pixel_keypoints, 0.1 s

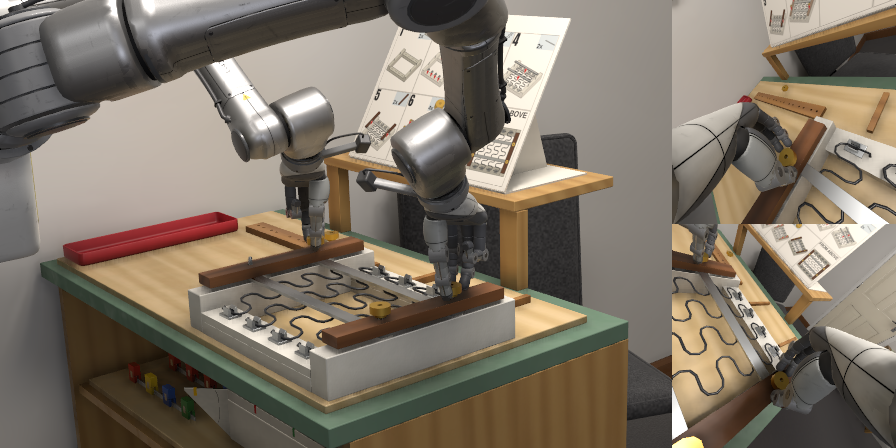R 154 79 1497, 5 96 27, 44 -26 86, 30, tips 15 28 135, 26 73 135, 6 74 135, -11 43 72. L -33 19 1755, 5 97 25, 12 24 -96, 31, tips 15 -27 134, 26 -74 135, 7 -74 136, -11 -43 71. Base. Camera 592, -5 -96 -26

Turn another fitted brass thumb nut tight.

R612457500608594502620579499t500500499m500500500r500500500 L474405499481522501476511498t500500500i500501500m500500500r500500500 B500500500
